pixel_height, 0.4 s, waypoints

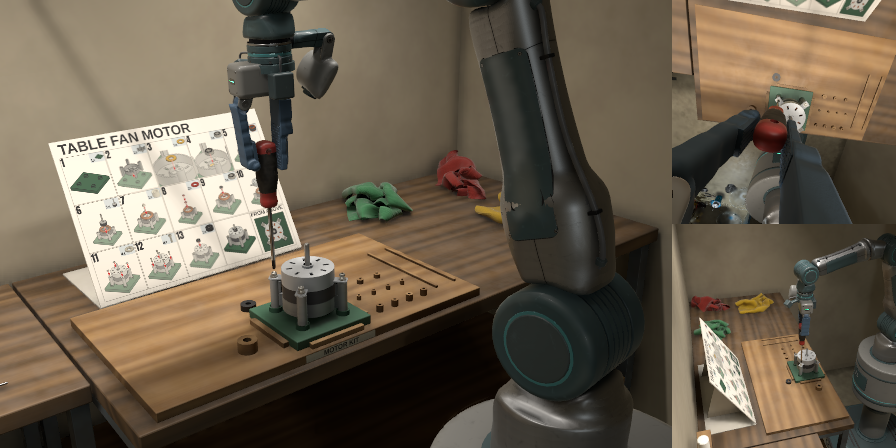R -96 302 1089, 1 100 0, 88 -1 47, 31. Base. Camera 579, -1 35 94, 100 2 0

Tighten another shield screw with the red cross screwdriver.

R276165268500514500491 B500500500
